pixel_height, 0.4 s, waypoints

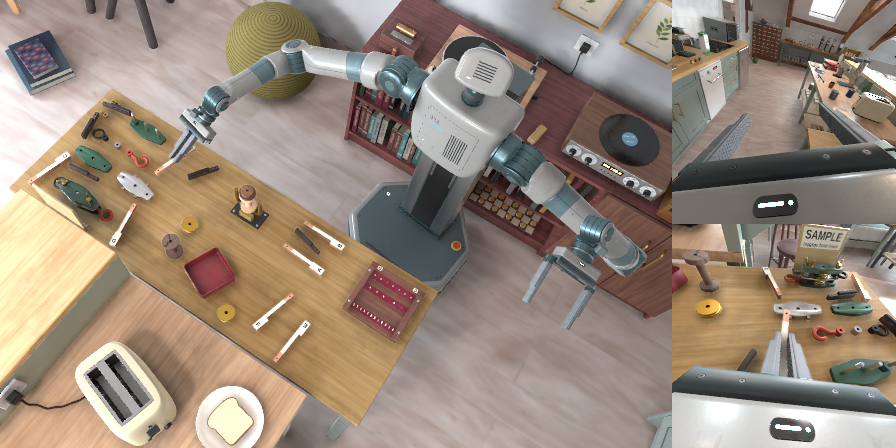R -407 1865 1086, -58 60 -55, -69 0 72, 11. L 686 1495 449, -51 32 -80, -85 -35 40, 128. Base. Camera 1945, 8 91 41, 100 -8 0

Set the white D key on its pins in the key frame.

R192154198499497500489 L547311450500500500500 B500500500
